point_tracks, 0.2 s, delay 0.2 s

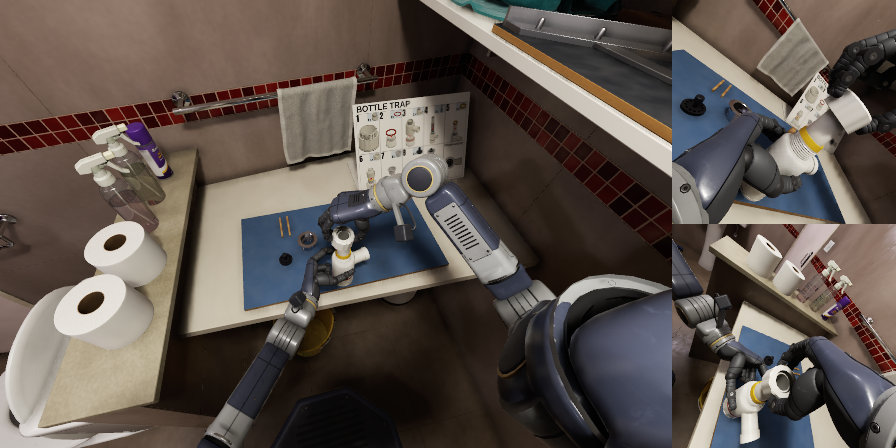R 14 28 617, -12 57 81, -99 -16 -3, 45, tips 15 14 124, 24 73 125, 6 73 125, -10 43 56, -22 42 51. L 18 98 714, 87 -29 40, 48 69 -54, 51, tips 15 -10 124, 24 -75 125, 6 -76 125, -10 -43 56, -22 -42 51. Base. Head -14 52. Camera 1520, 0 -61 -79
0: (349.6, 201.9, 0.519)
1: (355.0, 237.5, 0.618)
2: (327.0, 232.9, 0.616)
3: (0.015, 0.014, 0.124)
4: (0.024, 0.073, 0.125)
5: (0.006, 0.073, 0.125)
6: (-0.010, 0.043, 0.056)
7: (-0.022, 0.042, 0.051)
10: (300.2, 276.7, 0.666)
11: (348.8, 270.5, 0.695)
12: (335.5, 249.9, 0.734)
13: (0.015, -0.010, 0.124)
14: (0.024, -0.075, 0.125)
15: (0.006, -0.076, 0.125)
16: (-0.010, -0.043, 0.056)
17: (-0.022, -0.042, 0.051)
base: (0.000, 0.000, 0.000)
head: (-0.246, 0.908)

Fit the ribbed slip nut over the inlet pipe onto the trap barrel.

0: (342.2, 203.1, 0.524)
1: (351.7, 237.6, 0.620)
2: (330.0, 235.5, 0.623)
3: (0.016, 0.037, 0.120)
4: (0.022, 0.063, 0.123)
5: (0.006, 0.062, 0.122)
6: (-0.011, 0.042, 0.056)
10: (300.2, 276.7, 0.666)
11: (347.4, 268.2, 0.699)
12: (336.8, 251.9, 0.730)
13: (0.018, -0.048, 0.115)
14: (0.022, -0.057, 0.121)
15: (0.005, -0.059, 0.119)
16: (-0.010, -0.043, 0.055)
head: (-0.243, 0.908)
